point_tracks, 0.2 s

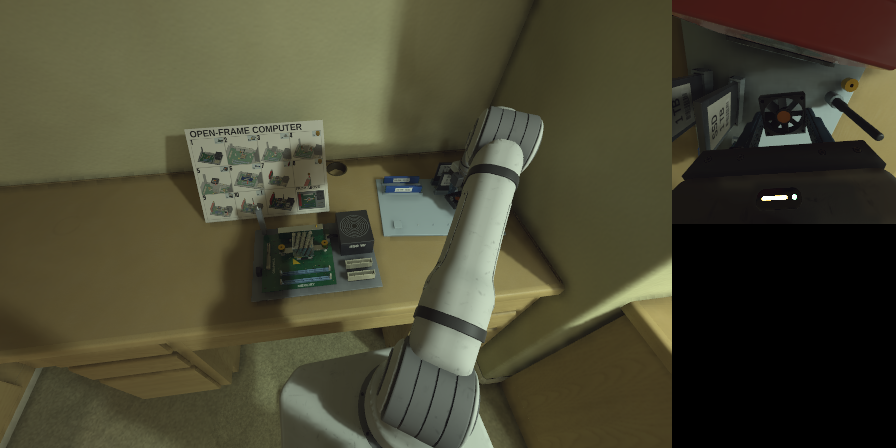R 406 -85 1002, 1 64 77, 32 72 -61, 58. Camera 778, 0 -64 -77
0: (468.0, 169.8, 0.910)
1: (449.6, 190.1, 1.026)
2: (462.8, 205.7, 0.978)

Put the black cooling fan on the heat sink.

0: (457.0, 167.0, 0.880)
1: (438.9, 189.6, 0.991)
2: (452.9, 202.7, 0.952)
